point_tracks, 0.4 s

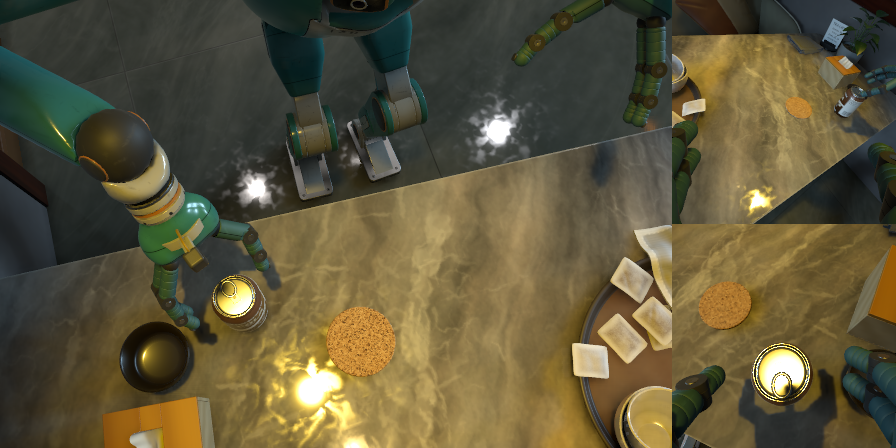R -139 79 761, 33 66 67, -79 58 -19, 92, tips 0 -55 146, 12 54 146, -12 54 146. L 277 -158 690, -44 85 30, -90 -42 -12, 126, tips 0 75 145, 12 -74 147, -12 -74 147. Camera 899, 0 -30 -95
0: (173.6, 222.2, 0.681)
1: (259.8, 259.7, 0.771)
2: (185.0, 314.3, 0.751)
3: (0.000, -0.055, 0.146)
4: (0.012, 0.054, 0.146)
5: (-0.012, 0.054, 0.146)
10: (644.5, -21.2, 0.654)
11: (525.6, 52.8, 0.681)
12: (636.6, 111.1, 0.698)
13: (0.000, 0.075, 0.145)
14: (0.012, -0.074, 0.147)
15: (-0.012, -0.074, 0.147)

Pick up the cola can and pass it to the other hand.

0: (182.5, 225.6, 0.721)
1: (255.0, 267.0, 0.811)
2: (195.4, 307.1, 0.794)
3: (0.000, -0.042, 0.146)
4: (0.012, 0.041, 0.147)
5: (-0.012, 0.041, 0.147)
10: (644.3, -21.2, 0.654)
11: (525.5, 52.8, 0.681)
12: (636.5, 111.0, 0.698)
